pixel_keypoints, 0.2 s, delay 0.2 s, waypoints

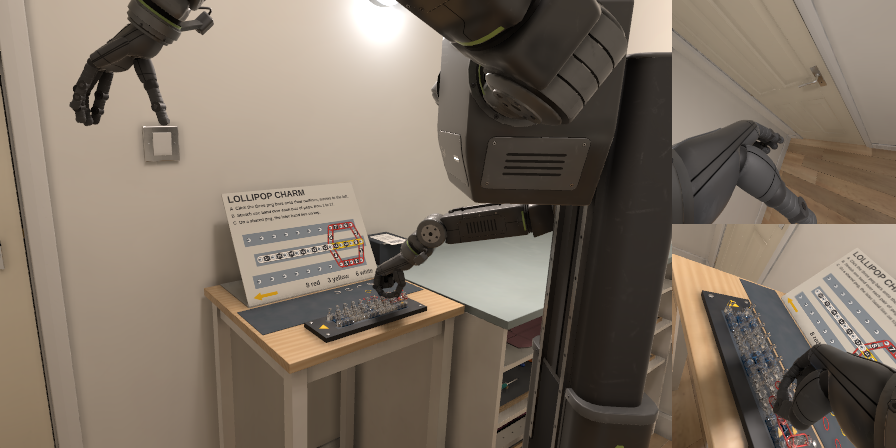R 125 177 1097, -1 97 23, -91 -10 41, 0, tips 14 36 92, 16 43 93, 5 38 53, -9 36 47, -18 35 43. L -281 -144 619, -1 97 23, 100 3 -7, 81, tips 13 10 103, 18 -89 104, 3 -89 105, -11 -90 102, -24 -88 86. Base. Camera 466, 1 -97 -23

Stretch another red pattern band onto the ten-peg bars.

R560540489562614489554612489t502508495i502493496m500499501r500500500l501499501 L283198500328341501257339500 B500500500
